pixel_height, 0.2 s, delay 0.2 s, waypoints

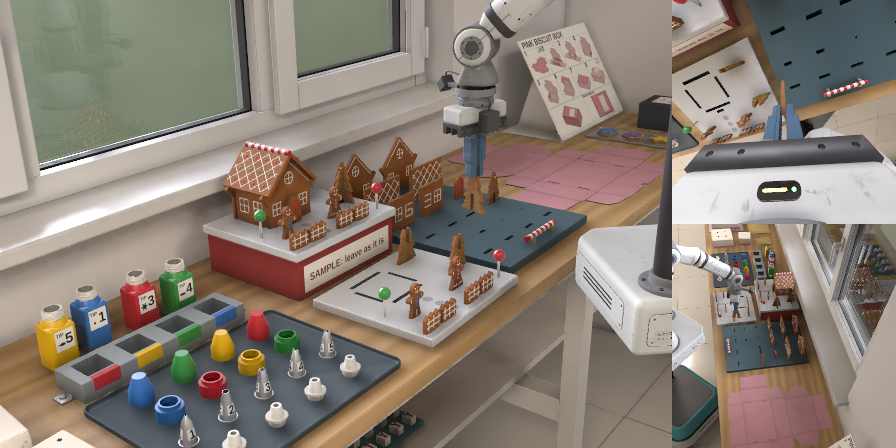R 233 456 1412, 1 100 0, 82 0 57, 6. Base. Camera 639, -1 36 93, 100 4 0

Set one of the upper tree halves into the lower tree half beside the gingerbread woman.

R461178183500470500499 B500500500
